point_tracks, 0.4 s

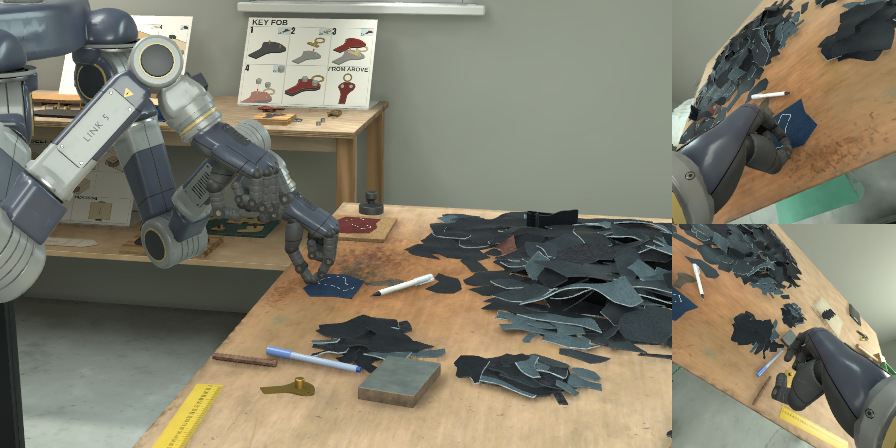R -111 2 1406, 0 97 26, 99 3 -11, 10, tips 18 29 106, 18 65 108, 6 43 74, -10 40 66, -22 39 59. L -36 85 1724, 0 97 25, -98 -4 18, 0, tips 16 -41 121, 17 -50 121, 7 -44 65, -10 -41 58, -21 -40 52. Base. Camera 532, 0 -97 -25
0: (247.3, 132.7, 1.375)
1: (237.3, 223.8, 1.408)
2: (260.5, 224.6, 1.404)
3: (0.018, 0.029, 0.106)
4: (0.018, 0.065, 0.108)
5: (0.006, 0.043, 0.074)
6: (-0.010, 0.040, 0.066)
7: (-0.022, 0.039, 0.059)
10: (311.5, 203.1, 1.694)
11: (306.0, 276.4, 1.725)
12: (318.3, 277.0, 1.722)
13: (0.016, -0.041, 0.121)
14: (0.017, -0.050, 0.121)
15: (0.007, -0.044, 0.065)
16: (-0.010, -0.041, 0.058)
17: (-0.021, -0.040, 0.052)
base: (0.000, 0.000, 0.000)

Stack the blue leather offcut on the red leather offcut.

0: (247.3, 132.8, 1.375)
1: (237.1, 224.0, 1.408)
2: (260.6, 224.8, 1.405)
10: (311.1, 203.8, 1.694)
11: (302.0, 276.9, 1.727)
12: (321.5, 277.9, 1.721)
13: (0.015, -0.026, 0.125)
14: (0.014, -0.071, 0.126)
15: (0.007, -0.044, 0.075)
16: (-0.010, -0.040, 0.066)
17: (-0.020, -0.039, 0.060)
